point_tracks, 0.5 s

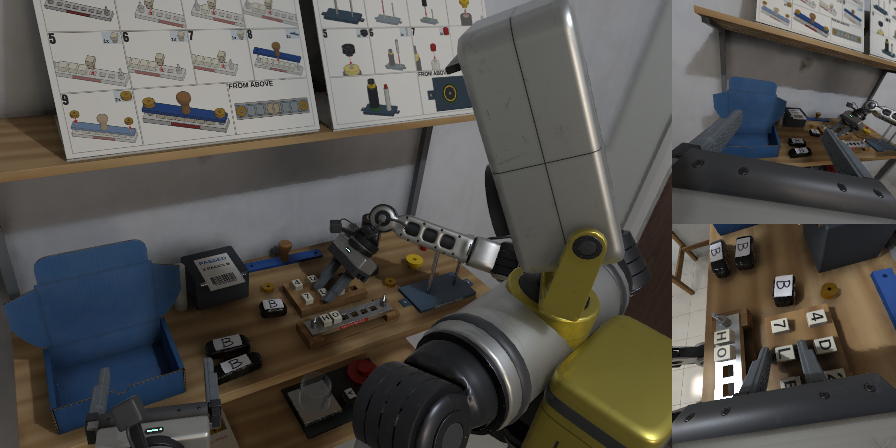R -25 149 1160, -63 77 11, -49 -50 72, 37. L -219 186 639, -26 -47 84, 96 -3 29, 110. Base. Camera 774, 9 -85 -52
0: (357.6, 248.4, 1.147)
1: (329.8, 297.3, 1.139)
2: (317.7, 282.2, 1.180)
10: (153.9, 456.4, 0.538)
11: (210.9, 368.2, 0.658)
12: (99.3, 379.9, 0.621)
base: (0.000, 0.000, 0.000)

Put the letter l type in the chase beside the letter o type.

0: (358.2, 244.3, 1.141)
1: (326.2, 288.4, 1.147)
2: (322.0, 283.1, 1.161)
